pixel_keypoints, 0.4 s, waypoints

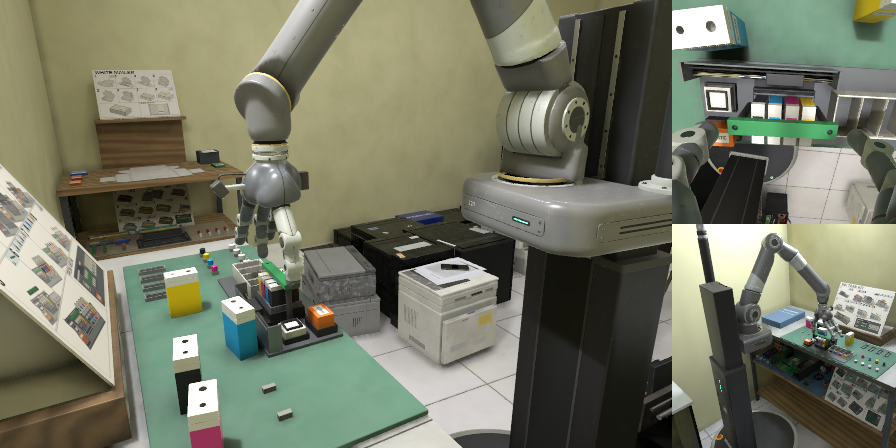R -106 63 793, 1 96 27, -46 -24 86, 130, tips 0 -78 176, 30 122 160, 0 76 178, -30 122 160. Camera 394, -3 -96 -28

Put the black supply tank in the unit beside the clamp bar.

R435440495455559497426524493t500500500i500503497m500501500r500502498
